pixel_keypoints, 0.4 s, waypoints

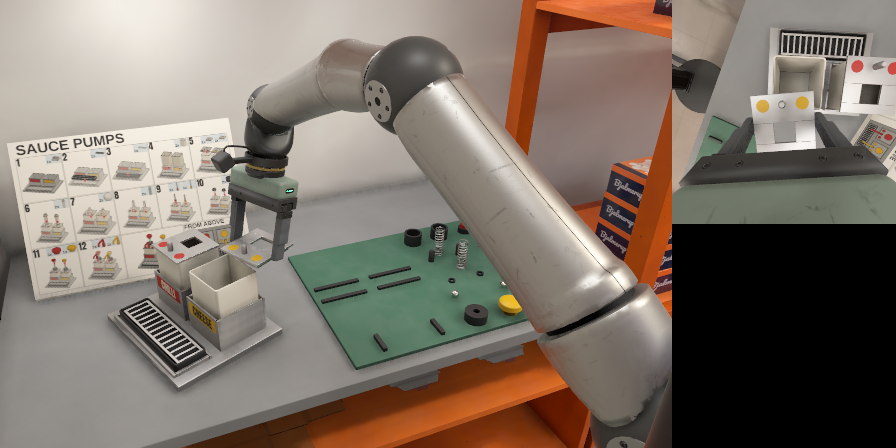R -132 33 966, -15 95 29, -79 -29 54, 86. Camera 1458, -1 -88 -48

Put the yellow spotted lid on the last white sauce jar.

R393431469401554470368522475
